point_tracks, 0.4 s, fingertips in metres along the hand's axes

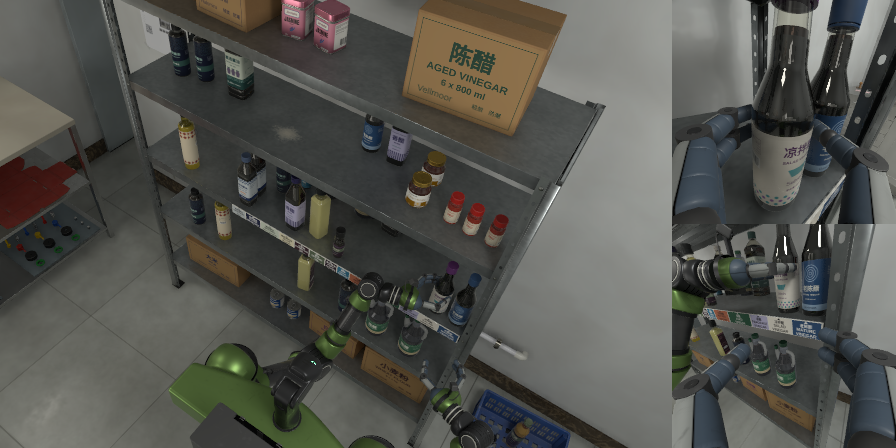R 322 433 1620, 2 -68 73, 100 8 4, 75, tips 0 -47 146, 12 45 147, -12 45 146. L 345 214 1712, 95 -17 25, 29 73 -62, 55, tips 0 35 145, 12 -37 146, -12 -37 146. Base. Camera 2442, 8 -67 -74
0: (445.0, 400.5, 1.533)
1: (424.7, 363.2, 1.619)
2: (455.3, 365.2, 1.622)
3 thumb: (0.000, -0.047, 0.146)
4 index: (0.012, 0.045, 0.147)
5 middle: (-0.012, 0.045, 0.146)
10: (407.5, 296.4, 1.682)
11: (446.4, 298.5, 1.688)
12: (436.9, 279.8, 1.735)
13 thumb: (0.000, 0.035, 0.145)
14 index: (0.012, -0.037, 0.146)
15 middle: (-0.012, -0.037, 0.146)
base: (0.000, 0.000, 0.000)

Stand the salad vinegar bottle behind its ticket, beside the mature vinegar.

0: (445.0, 400.5, 1.532)
1: (424.5, 363.2, 1.618)
2: (455.3, 365.2, 1.622)
4 index: (0.012, 0.046, 0.147)
5 middle: (-0.012, 0.046, 0.146)
10: (407.5, 296.5, 1.682)
11: (446.4, 298.6, 1.689)
12: (436.8, 279.9, 1.736)
13 thumb: (0.000, 0.036, 0.145)
14 index: (0.012, -0.039, 0.146)
15 middle: (-0.012, -0.039, 0.146)
